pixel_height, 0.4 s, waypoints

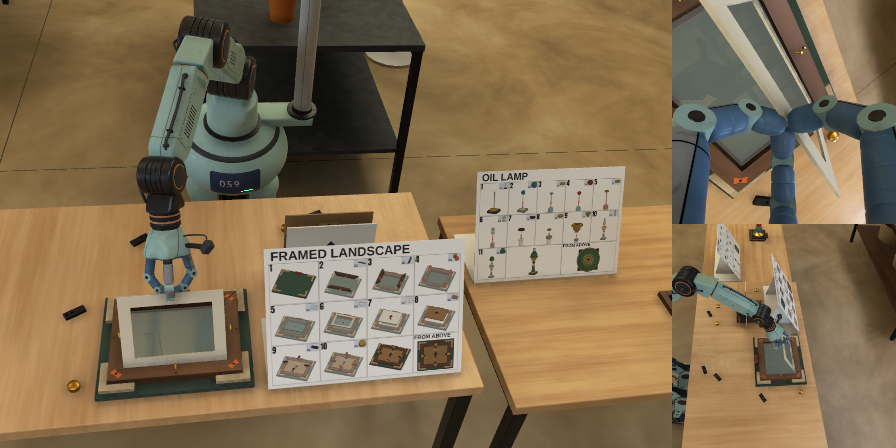R -250 1065 929, 8 89 -44, -76 -23 -60, 0, tips 0 -7 132, 9 6 133, -5 2 132. Base. Camera 1221, 5 67 74, 100 -8 0

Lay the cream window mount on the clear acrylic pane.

R171297156500502500509t500494501i504503500m495503500 B500500500
